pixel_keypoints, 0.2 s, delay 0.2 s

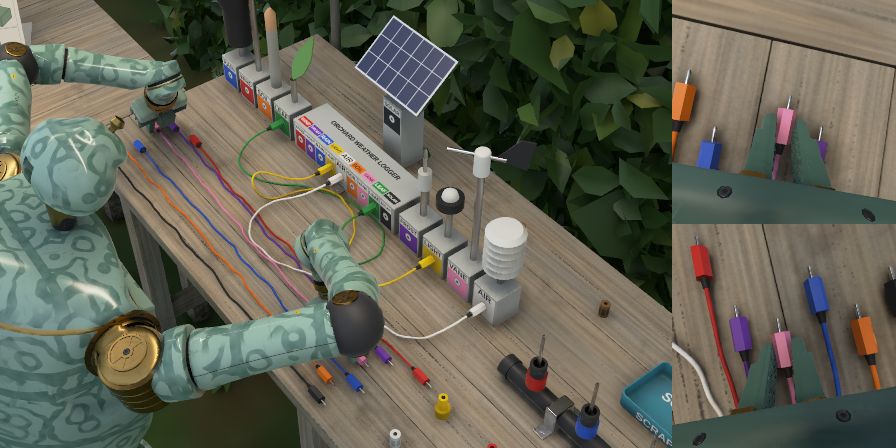R 37 224 1788, 29 89 34, -83 41 -38, 15. L -398 -219 2251, -24 36 90, 82 -42 38, 15. Base. Camera 2279, -3 -71 -71

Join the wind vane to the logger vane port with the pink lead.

R499590492524674491516682494 L325307490326343489318348492 B500500500
